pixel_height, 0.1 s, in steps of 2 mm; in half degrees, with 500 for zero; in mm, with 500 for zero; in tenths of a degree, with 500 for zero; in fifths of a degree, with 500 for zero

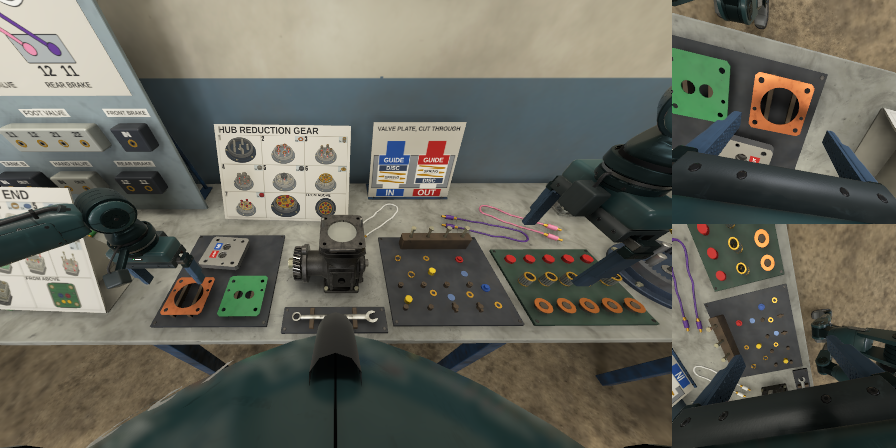R 348 277 223, 0 100 0, 1 0 -100, 110. L -374 455 269, 0 100 -1, -100 0 0, 110. Base. Head 0 46. Camera 1324, 0 72 70, 100 0 0

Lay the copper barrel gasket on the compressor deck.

R555244523500500500500 L174279430501500500500 B500500500 E499499
